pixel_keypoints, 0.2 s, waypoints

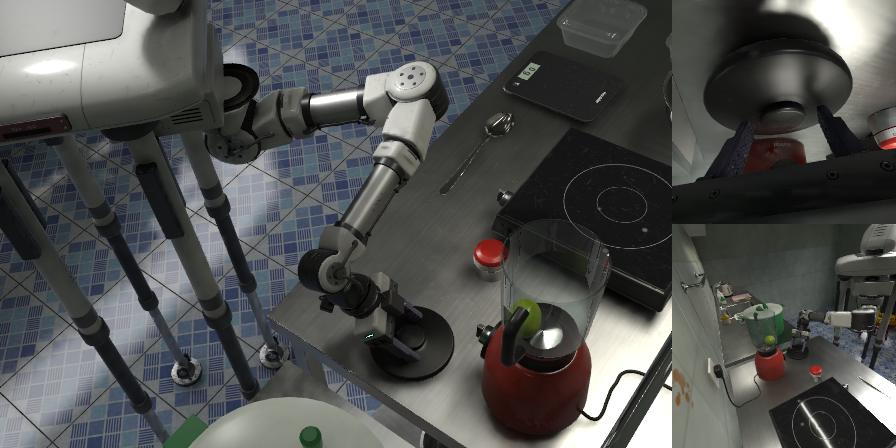R 131 191 1301, 67 52 52, 12 -77 63, 72. Camera 1167, -12 -64 -76

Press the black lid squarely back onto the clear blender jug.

R530615500575684510575644491
